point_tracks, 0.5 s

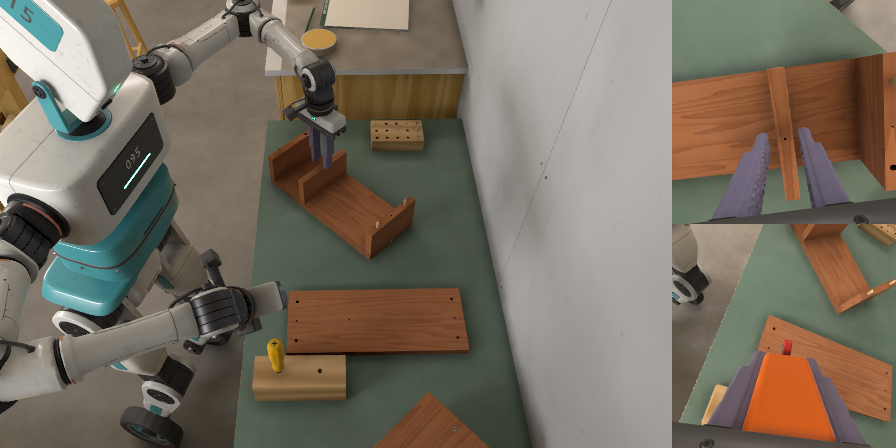R -125 144 1069, 19 7 98, 94 -30 -16, 42. L -36 -167 1479, 1 64 77, -72 -53 45, 32. Base. Camera 1180, -1 -62 -78
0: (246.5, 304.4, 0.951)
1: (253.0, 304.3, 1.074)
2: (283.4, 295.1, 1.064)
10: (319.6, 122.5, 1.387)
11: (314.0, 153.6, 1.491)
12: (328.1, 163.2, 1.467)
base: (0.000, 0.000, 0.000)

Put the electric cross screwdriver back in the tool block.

0: (313.8, 305.7, 0.981)
1: (304.5, 334.3, 1.081)
2: (331.9, 333.1, 1.080)
10: (319.6, 120.7, 1.382)
11: (313.9, 152.0, 1.486)
12: (328.0, 161.7, 1.463)
